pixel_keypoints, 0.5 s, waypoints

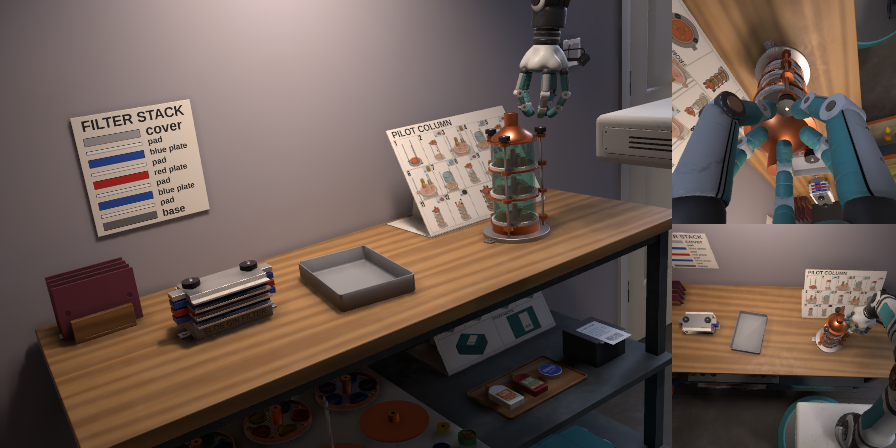R 476 -265 1487, -2 96 27, -70 18 -69, 34, tips 0 -25 146, 24 -8 147, 15 20 146, -15 21 146, -24 -8 147. Base. Camera 515, -12 -95 -28

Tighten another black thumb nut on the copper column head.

R708276505704352506699355505t500500500i500500500m499501499r501500500l499500499 B500500500
